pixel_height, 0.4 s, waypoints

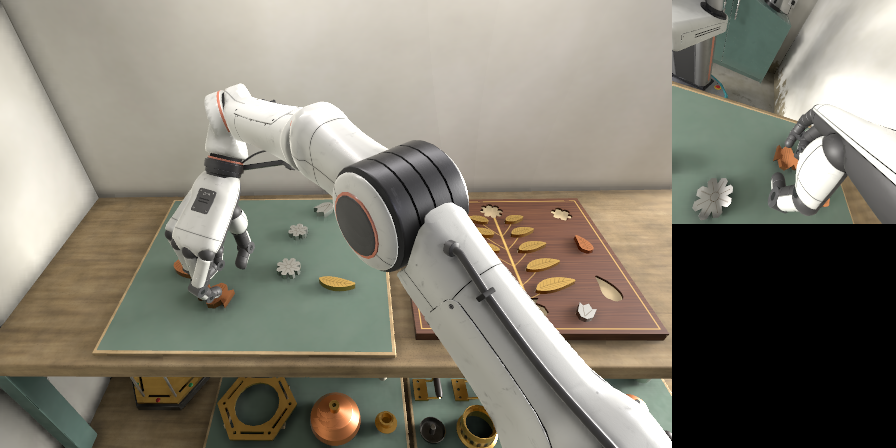R -213 563 516, 1 100 0, -43 1 -90, 33, tips 22 29 160, 22 104 161, 9 62 105, -14 57 94, -30 56 84. Base. Camera 605, -2 65 76, 100 4 0

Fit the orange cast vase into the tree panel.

R215291028500490501501t500500500i500500500m499500500r500500500l500500500 B500500500
